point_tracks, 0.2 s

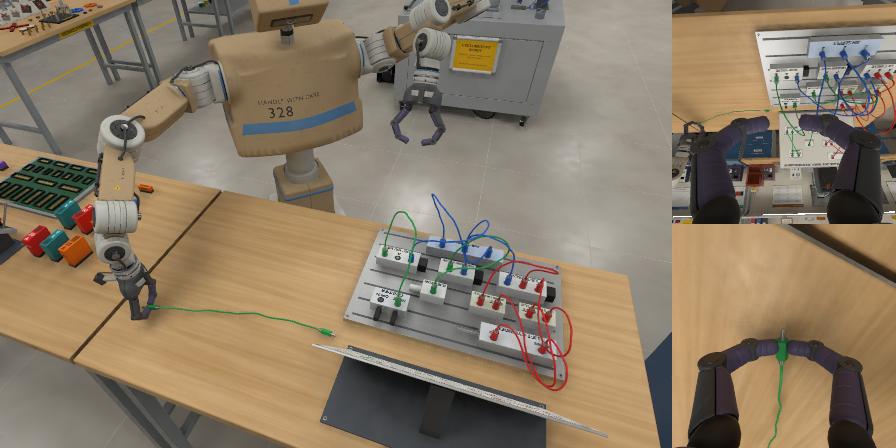R -473 216 1051, 4 73 68, 1 -68 73, 7, tips 0 -13 129, 0 10 129. L 197 -198 1037, -12 95 28, 94 20 -27, 30, tips 0 24 129, 0 -23 130. Base. Camera 871, -4 -73 -68
0: (131.8, 277.3, 0.970)
1: (147.8, 312.0, 1.042)
2: (151.3, 303.3, 1.061)
3: (0.000, -0.013, 0.129)
4: (0.000, 0.010, 0.129)
10: (422.0, 94.8, 1.003)
11: (423.3, 145.9, 1.030)
12: (403.5, 142.9, 1.044)
13: (0.000, 0.024, 0.129)
14: (0.000, -0.023, 0.130)
base: (0.000, 0.000, 0.000)

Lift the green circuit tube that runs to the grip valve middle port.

0: (130.1, 273.7, 0.962)
1: (146.8, 307.7, 1.036)
2: (149.5, 301.2, 1.051)
3: (0.000, 0.002, 0.119)
4: (0.000, -0.012, 0.114)
10: (421.9, 94.8, 1.003)
11: (423.3, 145.9, 1.030)
12: (403.5, 143.0, 1.044)
14: (0.000, -0.024, 0.131)
